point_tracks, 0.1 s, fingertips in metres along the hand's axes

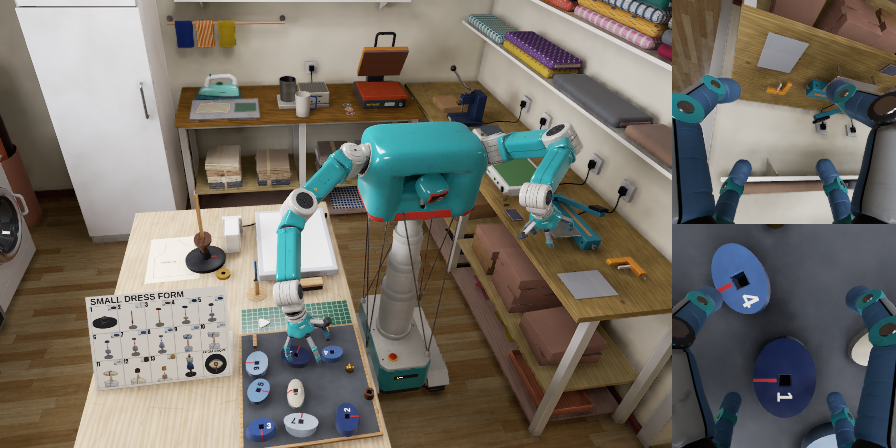R -81 365 1471, 24 82 52, -85 44 -31, 114, tips 0 -64 123, 64 0 123, 0 64 123, -64 0 123. L 649 18 1495, 52 44 73, -85 13 52, 84, tips 0 48 123, 49 0 123, 0 -49 123, -49 0 123. Base. Camera 1257, 4 -80 -60
0: (296.7, 316.8, 1.408)
1: (327.1, 334.6, 1.491)
2: (288.0, 357.9, 1.450)
3 thumb: (0.000, -0.064, 0.123)
4 index: (0.064, 0.000, 0.123)
5 middle: (0.000, 0.064, 0.123)
6 ring: (-0.064, 0.000, 0.123)
10: (541.9, 210.7, 1.407)
11: (532.0, 231.0, 1.522)
12: (569.1, 226.9, 1.468)
13 thumb: (0.000, 0.048, 0.123)
14 index: (0.049, 0.000, 0.123)
15 middle: (0.000, -0.049, 0.123)
16 ring: (-0.049, 0.000, 0.123)
base: (0.000, 0.000, 0.000)

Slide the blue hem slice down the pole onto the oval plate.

0: (295.7, 322.6, 1.424)
1: (325.9, 340.0, 1.507)
2: (287.1, 363.0, 1.466)
5 middle: (0.000, 0.063, 0.123)
10: (541.8, 210.6, 1.407)
11: (531.9, 231.0, 1.523)
12: (569.0, 226.8, 1.468)
14 index: (0.050, 0.000, 0.123)
15 middle: (0.000, -0.050, 0.123)
